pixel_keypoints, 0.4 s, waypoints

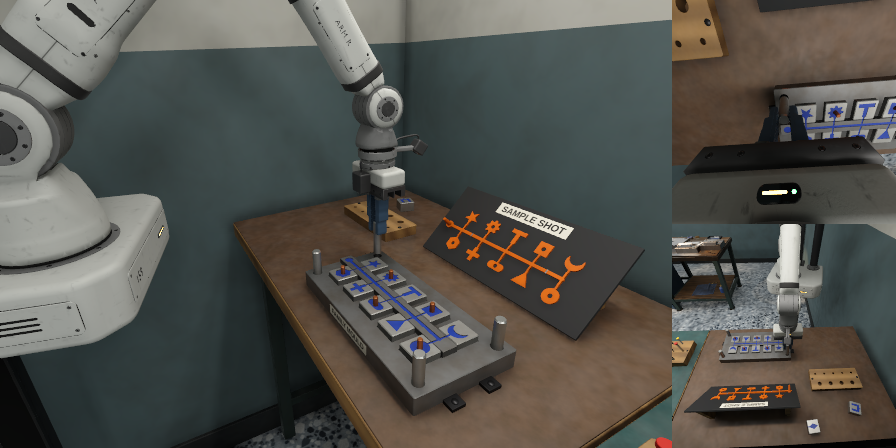R 81 3 751, 5 92 40, 45 34 -83, 15. Base. Camera 400, -4 -92 -40

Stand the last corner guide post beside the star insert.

R540418506538504497543509514 B500500500
